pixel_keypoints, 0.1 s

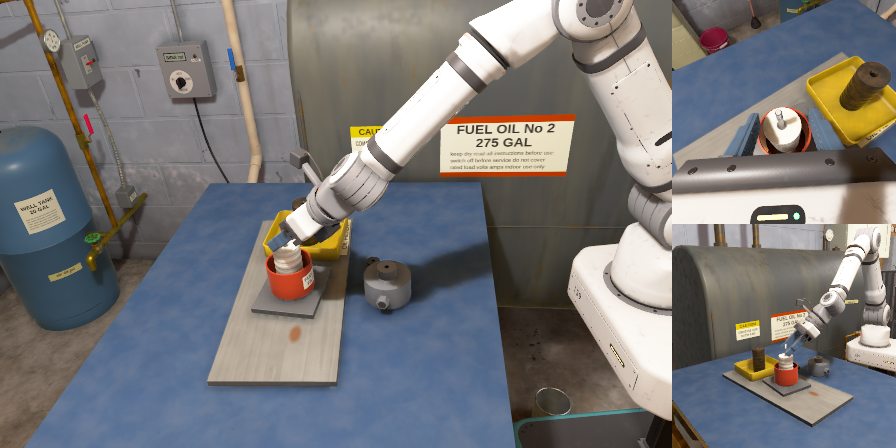R -88 19 954, -54 37 76, 57 -50 65, 58. Camera 679, -9 -83 -55

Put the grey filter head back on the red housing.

R503451476452511478480479479
